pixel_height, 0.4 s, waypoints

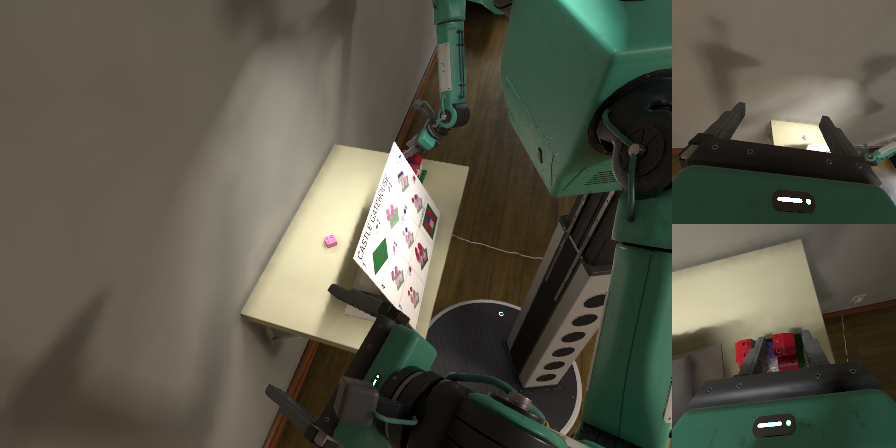R 156 957 1149, -59 77 25, 38 -1 92, 52. L -62 429 214, -70 34 63, 55 -30 78, 110. Base. Camera 1065, -6 75 66, 100 8 0

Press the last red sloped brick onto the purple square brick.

R419132152 L311343636500500500500 B500500500
